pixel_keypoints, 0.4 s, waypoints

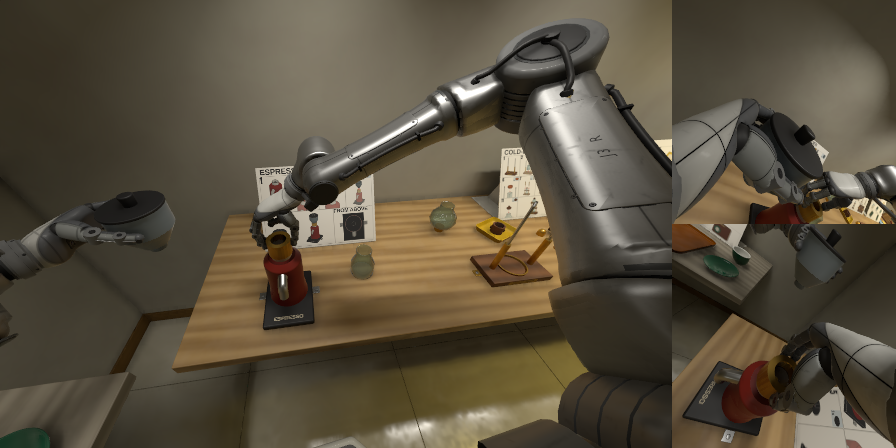R -142 45 559, 1 78 63, -100 0 2, 52, tips 13 16 134, 26 84 135, 7 84 135, -11 46 60. L -383 -13 441, 92 -11 37, 36 59 -72, 98, tips 9 6 133, 26 -109 135, 7 -107 135, -11 -107 132. Base. Head -13 39. Camera 608, 0 -77 -63

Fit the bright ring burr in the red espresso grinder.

R433466500451532479434520519t503538489i497480496m499482495r500500500 L222499501299513515312468490t496456500i498520503m500518499r501506501 B500500500
